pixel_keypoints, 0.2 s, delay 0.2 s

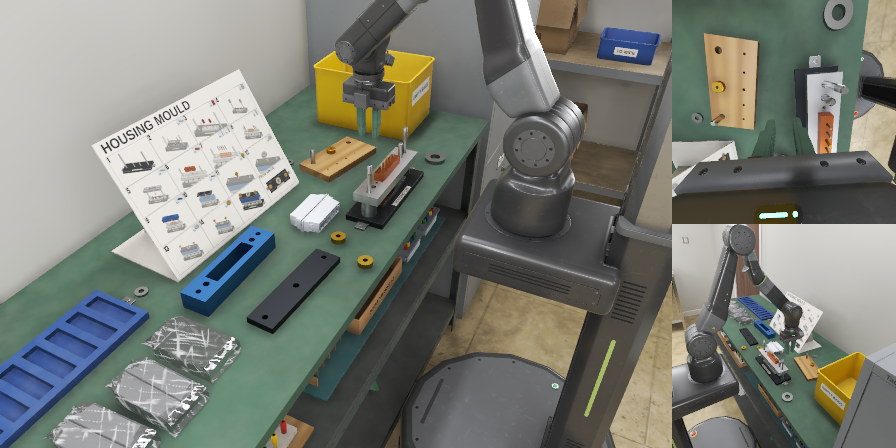R 77 -218 1368, 4 79 61, 88 26 -40, 23. Base. Camera 761, -2 -81 -59

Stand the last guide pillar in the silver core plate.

R493296538487363535503369535
